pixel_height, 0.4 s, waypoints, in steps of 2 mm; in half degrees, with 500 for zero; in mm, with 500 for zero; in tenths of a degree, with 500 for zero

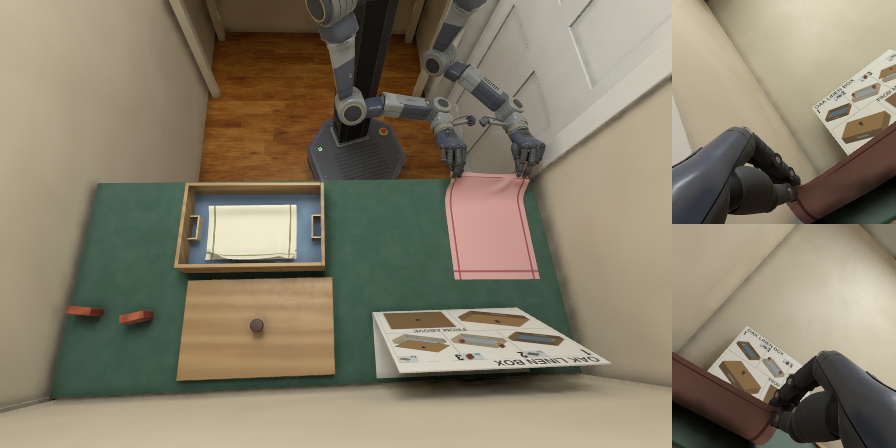R 414 871 473, 7 47 -88, 2 -88 -47, 0, tips 15 39 125, 24 50 125, 7 51 125, -10 42 58, -22 41 53. L 624 872 481, 3 47 -88, -2 88 47, 0, tips 15 -40 126, 25 -49 125, 6 -50 127, -10 -42 59, -21 -41 53. Base. Camera 1735, 5 94 33, 100 -5 0

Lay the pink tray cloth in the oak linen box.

R460174446504500500500t501509497i499496499m500496498r500500500l501499501 L527173445504500500500t501487496i498505498m499506497r500500500l500500499 B500500500
